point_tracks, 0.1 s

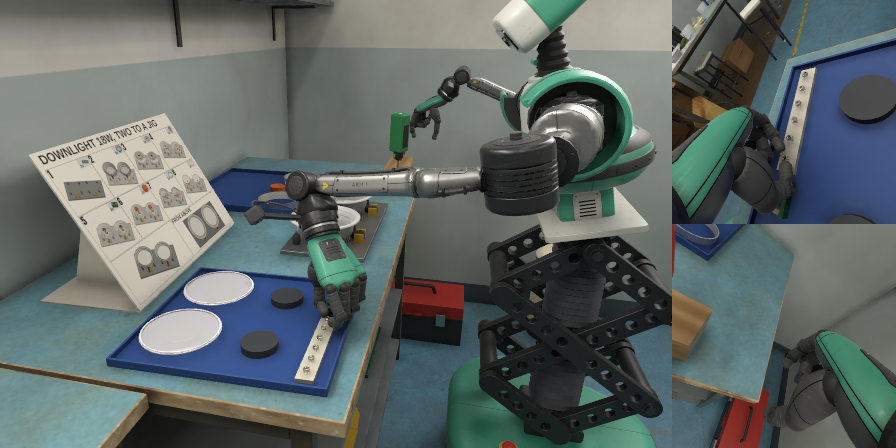R 293 -297 1682, -1 93 37, -92 -16 37, 35, tips 15 13 125, 15 81 125, 6 43 74, -10 40 66, -22 39 59. L -11 157 807, 0 93 36, -44 -32 84, 5, tips 17 -33 106, 18 -62 108, 6 -44 75, -10 -40 66, -21 -39 60. Base. Camera 1229, 0 -93 -36
0: (425.6, 96.9, 1.637)
1: (431.1, 134.5, 1.672)
2: (415.0, 133.0, 1.692)
3: (0.015, 0.013, 0.125)
4: (0.015, 0.081, 0.125)
5: (0.006, 0.043, 0.074)
6: (-0.010, 0.040, 0.066)
7: (-0.022, 0.039, 0.059)
10: (327.7, 253.0, 0.764)
11: (324.8, 317.9, 0.817)
12: (331.6, 325.5, 0.796)
13: (0.017, -0.033, 0.106)
14: (0.018, -0.062, 0.108)
15: (0.006, -0.044, 0.075)
16: (-0.010, -0.040, 0.066)
17: (-0.021, -0.039, 0.060)
base: (0.000, 0.000, 0.000)

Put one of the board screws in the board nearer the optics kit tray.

3: (0.015, 0.012, 0.125)
4: (0.015, 0.080, 0.126)
5: (0.006, 0.044, 0.075)
6: (-0.010, 0.041, 0.066)
7: (-0.021, 0.039, 0.059)
10: (327.6, 251.4, 0.763)
11: (324.8, 316.5, 0.816)
12: (331.5, 324.0, 0.795)
13: (0.018, -0.033, 0.106)
14: (0.018, -0.061, 0.108)
15: (0.006, -0.044, 0.074)
17: (-0.021, -0.039, 0.059)
